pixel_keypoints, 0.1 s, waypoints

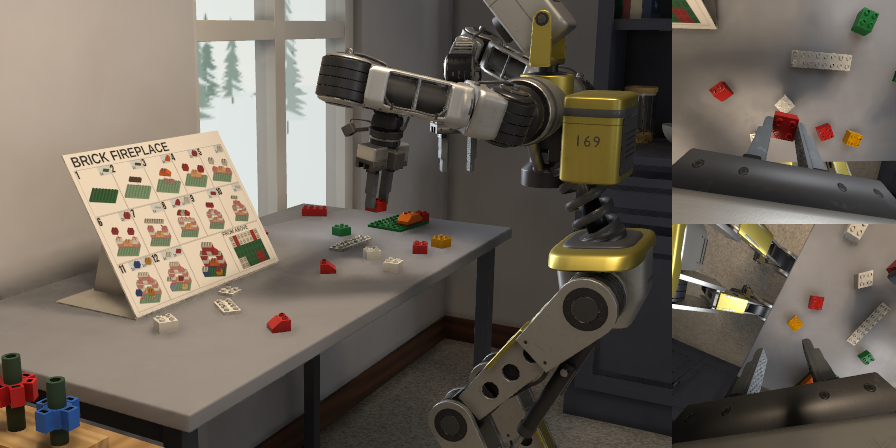R 262 -126 1906, 0 98 22, -98 5 -21, 50. L 84 -48 1816, -11 94 31, 68 -16 72, 30. Base. Camera 479, 0 -98 -22

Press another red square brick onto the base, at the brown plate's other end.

R621329500634411500604413500 L547372536548453529540453546 B500500500
